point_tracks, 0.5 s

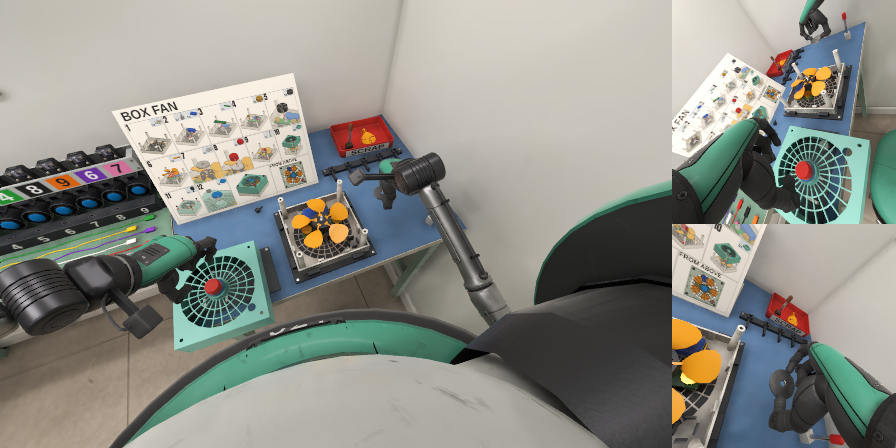R 119 -75 652, 0 50 87, -4 -86 50, 23, tips 16 20 107, 17 72 108, 6 45 63, -10 43 56, -22 42 51. L -256 97 490, 1 50 86, -39 80 -46, 29, tips 16 -16 107, 16 -78 108, 6 -43 74, -10 -40 66, -21 -39 60. Base. Head -15 59. Camera 1435, 0 -51 -86
0: (391.5, 158.9, 0.548)
1: (383.5, 200.1, 0.641)
2: (381.2, 186.2, 0.663)
3: (0.016, 0.020, 0.107)
4: (0.017, 0.072, 0.108)
5: (0.006, 0.045, 0.063)
6: (-0.010, 0.043, 0.056)
7: (-0.022, 0.042, 0.051)
10: (162.3, 247.3, 0.386)
11: (191.1, 286.0, 0.479)
12: (207.6, 262.8, 0.501)
13: (0.016, -0.016, 0.107)
14: (0.016, -0.078, 0.108)
15: (0.006, -0.043, 0.074)
16: (-0.010, -0.040, 0.066)
17: (-0.021, -0.039, 0.060)
base: (0.000, 0.000, 0.000)
head: (-0.261, 1.024)

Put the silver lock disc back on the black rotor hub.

0: (340.0, 168.3, 0.519)
1: (339.4, 207.6, 0.615)
2: (338.7, 198.0, 0.629)
3: (0.016, 0.027, 0.105)
4: (0.018, 0.064, 0.106)
6: (-0.011, 0.043, 0.055)
7: (-0.022, 0.042, 0.052)
10: (162.1, 247.4, 0.386)
11: (190.9, 286.1, 0.479)
12: (207.5, 262.8, 0.501)
